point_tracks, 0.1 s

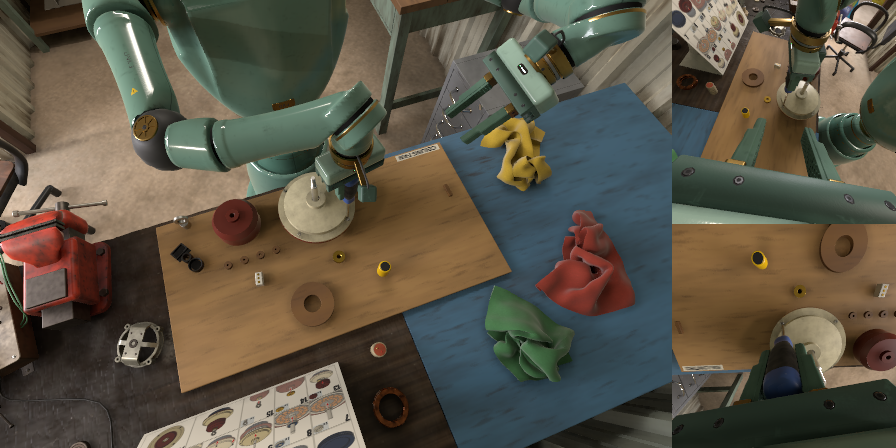R 25 -69 652, 1 38 92, -87 46 -18, 29. L 206 -165 545, -68 48 56, -33 -88 35, 45. Base. Camera 801, 0 -38 -93
0: (349.6, 152.4, 0.541)
1: (358.2, 182.4, 0.656)
2: (336.7, 193.3, 0.647)
10: (535.1, 68.1, 0.477)
11: (451.9, 107.3, 0.556)
12: (470.3, 138.0, 0.533)
base: (0.000, 0.000, 0.000)

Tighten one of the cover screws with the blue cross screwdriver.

0: (350.3, 154.2, 0.545)
1: (356.6, 184.8, 0.659)
2: (339.5, 193.4, 0.652)
10: (535.1, 68.0, 0.477)
11: (451.9, 107.3, 0.556)
12: (470.3, 137.9, 0.533)
